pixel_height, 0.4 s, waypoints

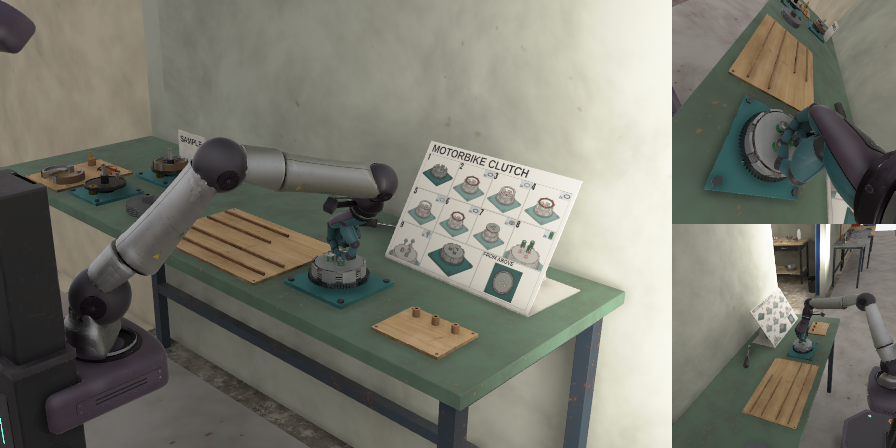R 15 724 1678, 0 100 0, -55 0 84, 0, tips 17 35 106, 19 56 107, 6 43 68, -9 40 61, -21 39 55. Base. Camera 787, 0 36 93, 100 0 0

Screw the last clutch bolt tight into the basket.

R342261057499612500500t501509496i501492496m500500495r499502496l500502497 B500500500
